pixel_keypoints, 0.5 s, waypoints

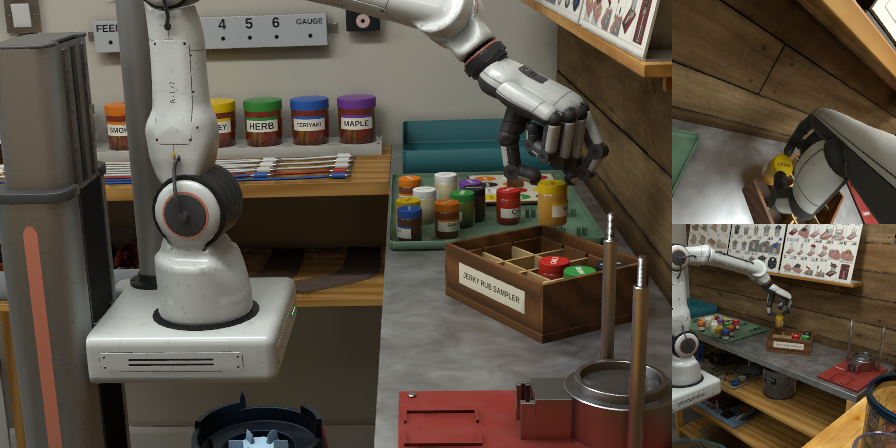R 312 -54 1529, 10 96 27, 88 4 -47, 19, tips 24 39 156, 24 94 157, 9 64 89, -15 61 80, -31 60 73. Base. Camera 509, -4 -96 -26

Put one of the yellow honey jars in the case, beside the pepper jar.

R742341431738472430755473434t501522491i504479490m500500500r500500500l501500500 B500500500
